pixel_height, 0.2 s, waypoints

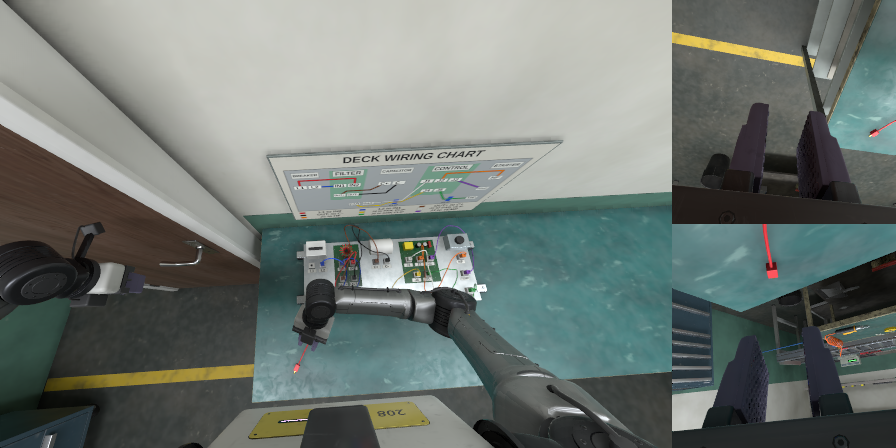R -76 707 -76, -22 77 -60, 94 0 -35, 28. L -458 514 55, 0 100 0, 100 0 7, 24. Base. Head -4 69. Camera 851, 0 93 36, 100 0 0

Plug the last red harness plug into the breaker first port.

R301351113478508509500 L129283337 B500500500
